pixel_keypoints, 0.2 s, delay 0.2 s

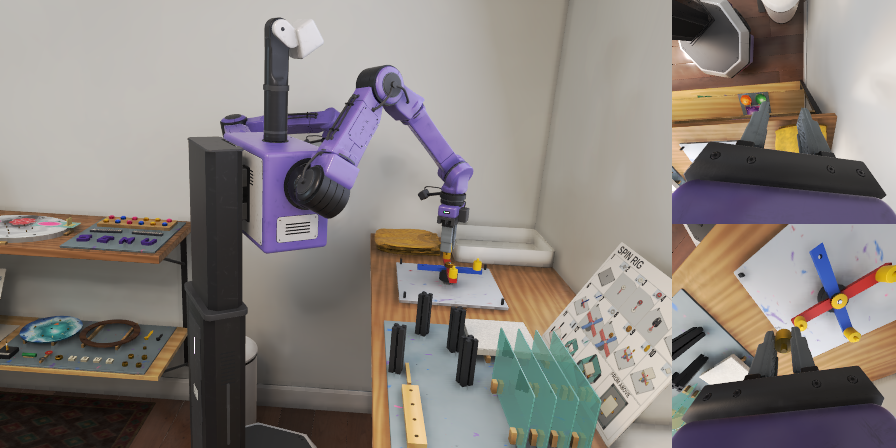R 309 61 1599, -5 96 28, 44 -23 87, 22. L -21 -142 1984, -4 96 29, 31 -26 91, 40. Base. Camera 666, 5 -96 -29

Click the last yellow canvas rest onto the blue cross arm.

R593473562589533568591531555 L494385500 B500500500
